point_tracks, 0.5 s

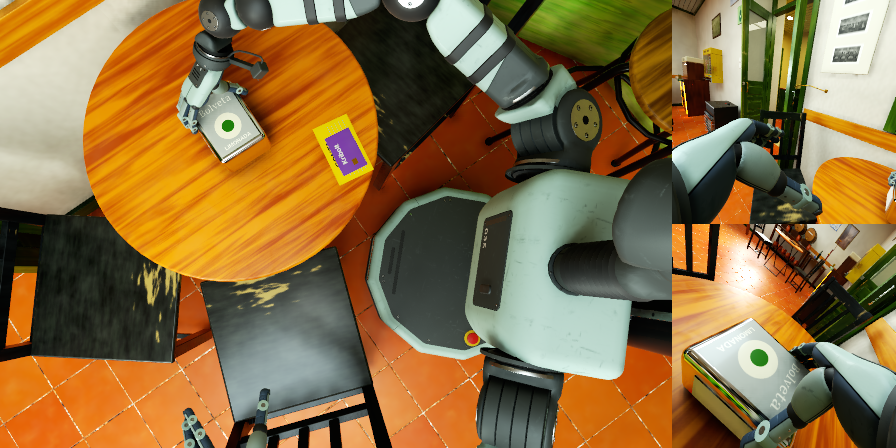R -221 -210 897, 14 25 96, -80 60 -4, 81, tips 14 -22 97, 18 96 100, 4 94 102, -10 95 99. L -143 240 632, -28 -77 57, 96 -20 21, 81, tips 13 10 103, 18 -89 104, 3 -89 105, -11 -90 102. Camera 1709, 0 -9 -100
0: (189.3, 75.1, 0.782)
1: (238.8, 94.6, 0.899)
2: (195.0, 126.1, 0.895)
3: (0.014, -0.022, 0.097)
4: (0.018, 0.096, 0.100)
5: (0.004, 0.094, 0.102)
6: (-0.010, 0.095, 0.099)
10: (242.7, 506.3, 0.564)
11: (264.5, 394.9, 0.642)
12: (187.8, 416.2, 0.622)
13: (0.013, 0.010, 0.103)
14: (0.018, -0.089, 0.104)
15: (0.003, -0.089, 0.105)
16: (-0.011, -0.090, 0.102)

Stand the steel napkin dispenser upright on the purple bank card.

0: (189.9, 74.9, 0.783)
1: (239.2, 94.4, 0.900)
2: (195.6, 125.9, 0.896)
3: (0.014, -0.005, 0.103)
4: (0.017, 0.080, 0.106)
5: (0.004, 0.084, 0.105)
6: (-0.010, 0.091, 0.101)
10: (242.8, 505.8, 0.564)
11: (264.5, 394.4, 0.642)
12: (187.8, 415.8, 0.621)
